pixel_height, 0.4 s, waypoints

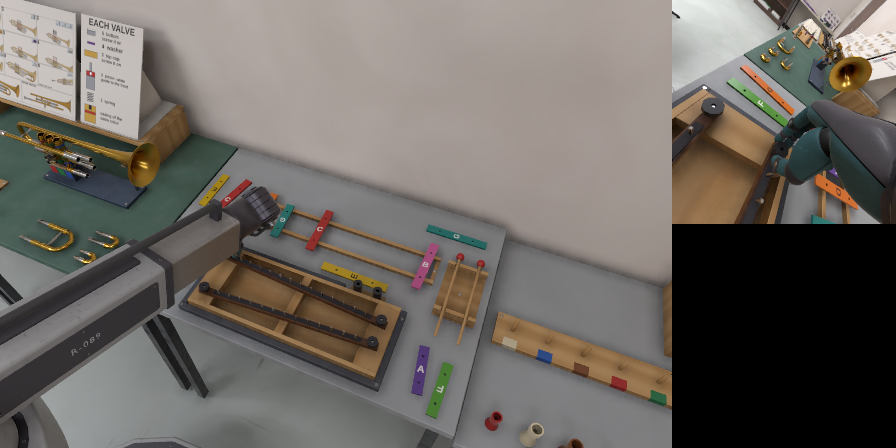R -261 937 702, 1 100 -1, -90 1 44, 17, tips 14 30 122, 24 62 123, 6 62 122, -8 29 70, -16 31 60. Base. Camera 1000, 0 76 65, 100 -1 0

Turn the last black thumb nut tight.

R226250064501606500485t504518494i499491498m500492496r500500495l500500497 B500500500
